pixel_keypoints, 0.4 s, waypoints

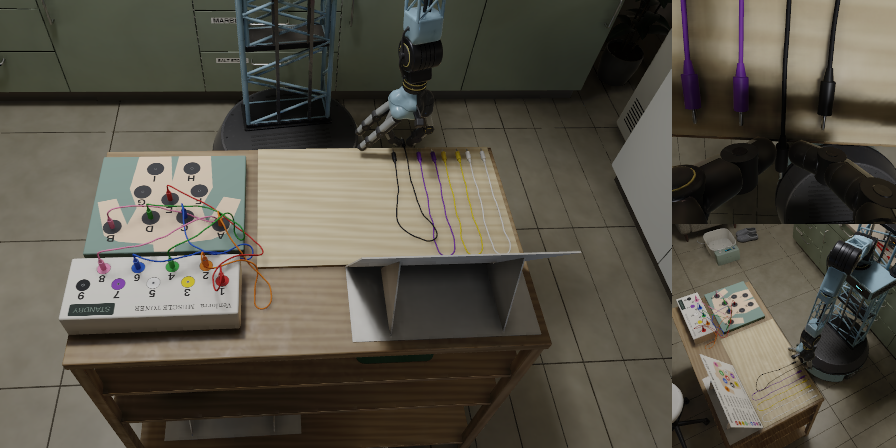R 185 -227 1626, -5 64 76, -100 2 -9, 9, tips 0 -19 174, 30 118 163, 0 14 175, -30 119 162. Base. Camera 1970, 6 -60 -80

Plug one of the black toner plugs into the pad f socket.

R571315520573371514557372513t500494502i500506495m500508503r500506495
